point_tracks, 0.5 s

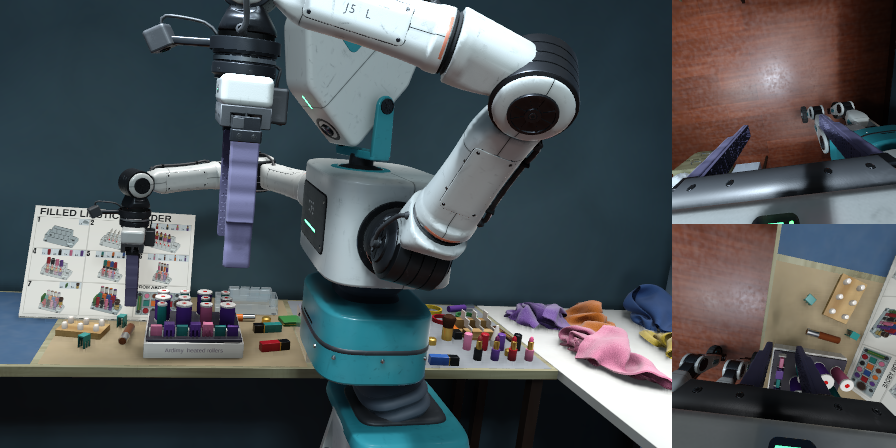R -460 165 1465, -10 98 18, -24 -20 95, 42. L -108 15 680, -10 98 18, -21 -20 96, 128. Base. Camera 1390, 9 -98 -18
0: (132.6, 244.3, 1.444)
1: (129.5, 300.6, 1.436)
2: (131.2, 292.1, 1.495)
10: (239.5, 121.8, 0.658)
11: (227.6, 223.4, 0.751)
12: (236.2, 255.0, 0.609)
base: (0.000, 0.000, 0.000)

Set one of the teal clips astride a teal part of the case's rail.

0: (120.1, 248.7, 1.453)
1: (120.8, 304.5, 1.448)
2: (115.1, 296.1, 1.501)
10: (240.0, 121.7, 0.658)
11: (228.0, 223.4, 0.751)
12: (236.7, 254.9, 0.609)
base: (0.001, 0.000, 0.000)
